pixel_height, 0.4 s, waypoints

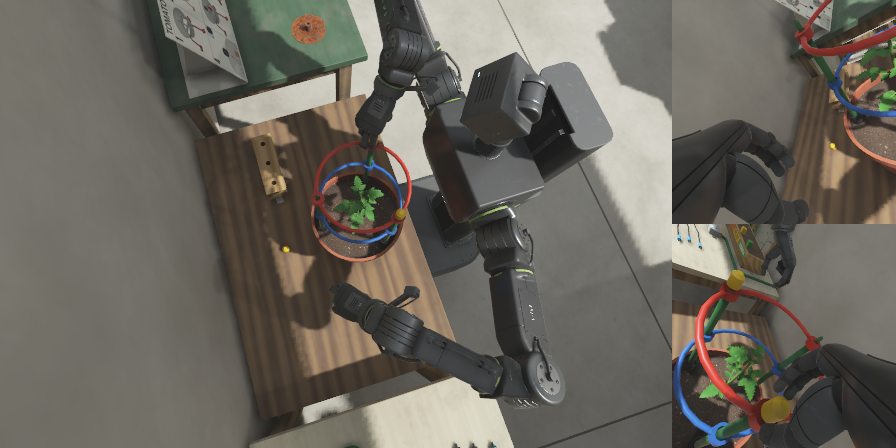R 85 786 397, 0 100 1, -54 1 -84, 32, tips 13 17 105, 20 61 105, 5 62 105, -8 34 53, -18 33 48. L 29 845 40, 0 100 1, 84 0 -54, 32, tips 13 -17 104, 20 -62 106, 5 -61 105, -8 -34 56, -18 -33 50. Base. Camera 1267, -1 97 24, 100 1 0

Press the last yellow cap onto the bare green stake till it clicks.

R361138518499496500502t500499500i500502500m500500500r500499502l500499502 L350296422t500500500m499500500r500500499l501500499 B500500500
